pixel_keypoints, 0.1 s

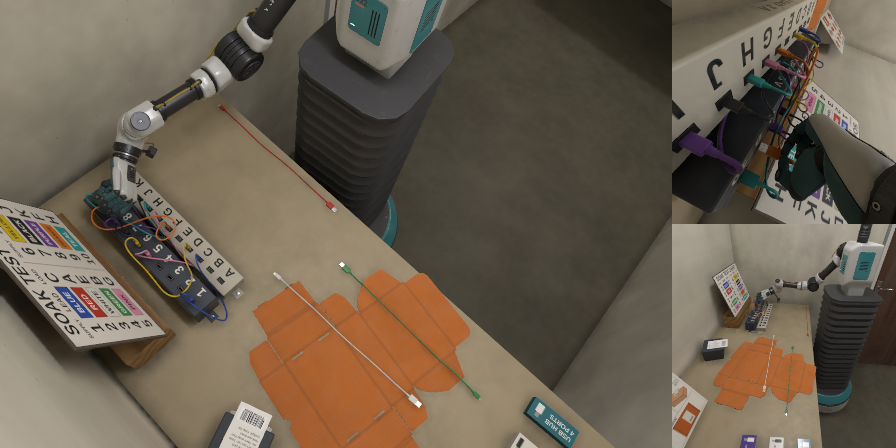R -577 -31 1165, -77 64 1, 63 75 -21, 0, tips 17 38 107, 19 52 108, 6 45 64, -10 43 58, -22 41 52. Base. Camera 2041, 11 -40 -91

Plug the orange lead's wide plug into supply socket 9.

R301426507265473507269482507t502510495i502493495m500500499r500500499l500500499 B500500500
